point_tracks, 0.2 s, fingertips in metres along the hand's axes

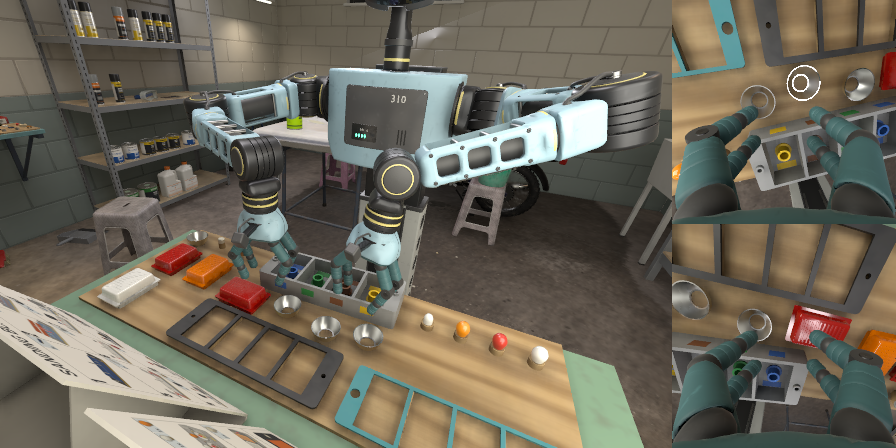R -136 89 609, -4 88 47, -98 -14 17, 53, tips 19 -35 131, 19 34 131, -19 34 131, -19 -34 131. L 43 121 558, -21 89 41, -81 -39 43, 53, tips 19 34 131, 19 -35 131, -19 -35 131, -19 35 131. Base. Camera 464, 4 -88 -47
0: (260.6, 213.4, 0.553)
1: (282.7, 272.1, 0.603)
2: (247.3, 265.9, 0.615)
3 thumb: (0.019, -0.035, 0.131)
4 index: (0.019, 0.034, 0.131)
5 middle: (-0.019, 0.034, 0.131)
6 ring: (-0.019, -0.034, 0.131)
10: (376.9, 232.0, 0.509)
11: (342.3, 281.5, 0.574)
12: (377.0, 301.5, 0.542)
13 thumb: (0.019, 0.034, 0.131)
14 index: (0.019, -0.035, 0.131)
15 middle: (-0.019, -0.035, 0.131)
16 ring: (-0.019, 0.035, 0.131)
base: (0.000, 0.000, 0.000)

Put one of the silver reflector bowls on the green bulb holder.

0: (281.2, 220.4, 0.540)
1: (302.1, 280.0, 0.589)
2: (265.5, 273.6, 0.602)
3 thumb: (0.019, -0.034, 0.131)
10: (388.6, 242.6, 0.481)
11: (356.6, 297.7, 0.544)
12: (398.5, 310.0, 0.525)
